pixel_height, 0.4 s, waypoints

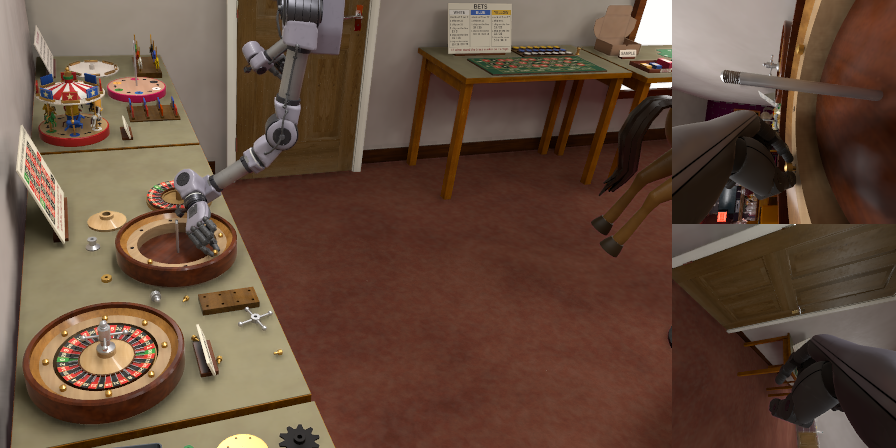R -144 889 2745, 67 74 12, 7 -22 97, 10, tips 15 29 124, 22 64 126, 5 44 74, -11 40 66, -27 38 59. L -260 1016 1547, 67 67 -33, 24 23 94, 3, tips 14 -34 125, 22 -60 126, 5 -44 66, -12 -42 59, -28 -40 53. Base. Camera 1078, 4 50 86, 100 -9 0

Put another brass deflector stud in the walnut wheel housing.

R284076189500500500501t500500500i501500500m500500500r500500500l500500500 L212248062500500500510t502508500i501495500m500500506r500501505l500501506 B500500500
